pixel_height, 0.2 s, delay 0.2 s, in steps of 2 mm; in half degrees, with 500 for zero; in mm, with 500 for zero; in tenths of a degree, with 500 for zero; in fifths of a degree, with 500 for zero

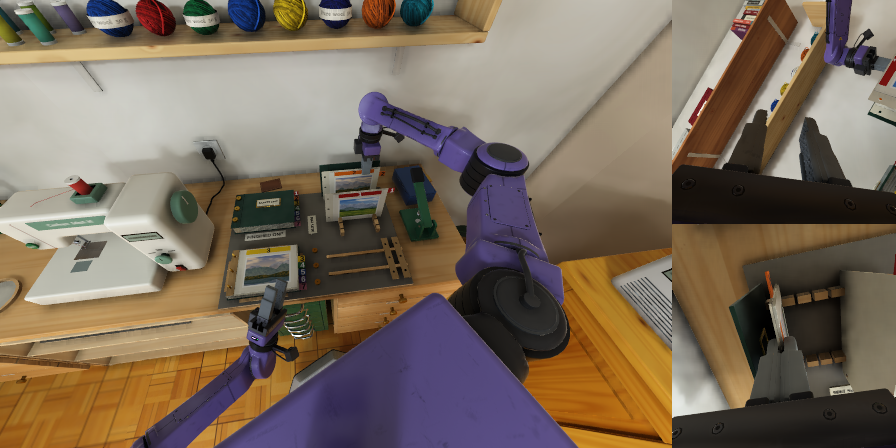R 103 516 611, 0 100 0, 13 0 -99, 4. L -143 524 192, 27 -71 65, 27 70 65, 36. Base. Head -31 54. Camera 1427, 0 81 59, 100 0 0

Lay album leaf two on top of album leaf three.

R365165463500500500496 L275287452 B500500500
